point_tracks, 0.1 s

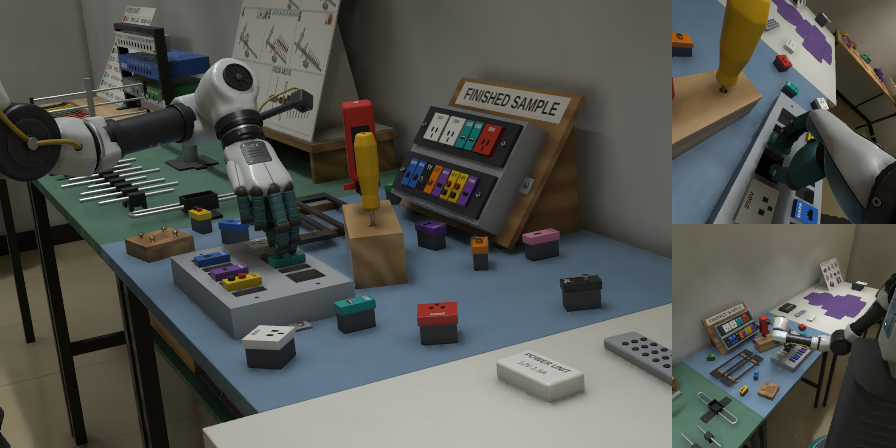R -76 23 1496, 10 96 25, 38 19 -91, 32, tips 15 23 124, 24 70 125, 6 70 125, -10 40 64, -22 39 58. Base. Camera 455, -10 -96 -25
0: (267.5, 152.0, 1.466)
1: (271.5, 236.0, 1.520)
2: (284.4, 244.1, 1.472)
3: (0.015, 0.023, 0.124)
4: (0.024, 0.070, 0.125)
5: (0.006, 0.070, 0.125)
6: (-0.010, 0.040, 0.064)
7: (-0.022, 0.039, 0.058)
base: (0.000, 0.000, 0.000)

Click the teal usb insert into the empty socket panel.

0: (268.0, 162.0, 1.469)
1: (271.8, 245.5, 1.522)
2: (284.8, 254.0, 1.474)
3: (0.015, 0.022, 0.124)
4: (0.023, 0.070, 0.125)
5: (0.006, 0.071, 0.125)
6: (-0.010, 0.040, 0.065)
7: (-0.021, 0.040, 0.058)
